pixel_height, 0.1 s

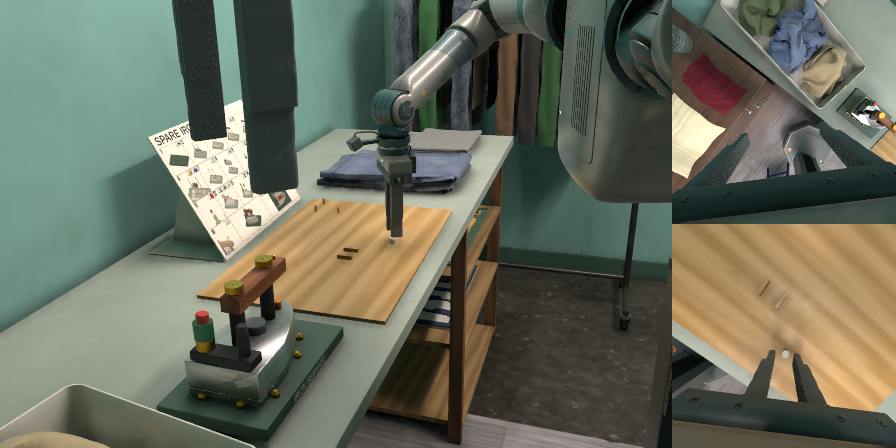R 103 521 1341, 0 100 0, -14 0 99, 32. L -66 95 400, 0 100 0, -41 0 91, 128. Base. Camera 565, -2 35 94, 100 4 0

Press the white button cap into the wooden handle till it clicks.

R393235027500500500500 L234141471 B500500500
